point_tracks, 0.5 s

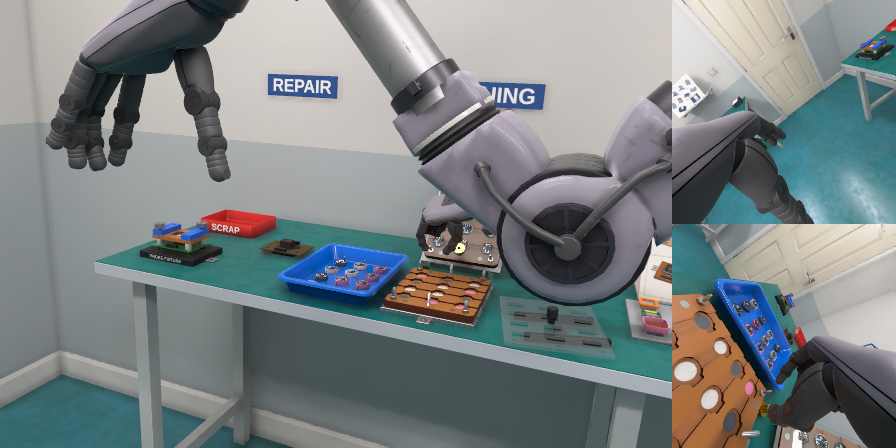R 205 45 1168, -3 71 70, -93 -28 25, 16, tips 15 24 125, 22 65 126, 5 44 74, -11 40 66, -27 38 59. L -148 -54 476, -4 97 25, 91 13 -38, 96, tips 15 12 123, 26 -105 124, 5 -106 125, -16 -106 122, -40 -102 103. Base. Camera 421, 4 -97 -25
0: (443.9, 202.0, 1.084)
1: (443.0, 247.5, 1.164)
2: (426.2, 242.5, 1.172)
3: (0.015, 0.024, 0.125)
4: (0.022, 0.065, 0.126)
5: (0.005, 0.044, 0.074)
6: (-0.011, 0.040, 0.066)
7: (-0.027, 0.038, 0.059)
10: (152.6, 7.0, 0.446)
11: (216.6, 165.6, 0.454)
12: (106.5, 153.0, 0.499)
13: (0.015, 0.012, 0.123)
14: (0.026, -0.105, 0.124)
15: (0.005, -0.106, 0.125)
16: (-0.016, -0.106, 0.122)
17: (-0.040, -0.102, 0.103)
base: (0.000, 0.000, 0.000)

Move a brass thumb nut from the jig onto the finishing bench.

0: (436.0, 206.7, 1.135)
1: (433.5, 244.2, 1.226)
2: (419.9, 241.2, 1.230)
3: (0.015, 0.027, 0.124)
4: (0.022, 0.063, 0.125)
5: (0.005, 0.044, 0.073)
6: (-0.011, 0.040, 0.065)
7: (-0.027, 0.037, 0.058)
10: (152.2, 6.7, 0.446)
11: (216.2, 165.3, 0.454)
12: (106.2, 152.7, 0.499)
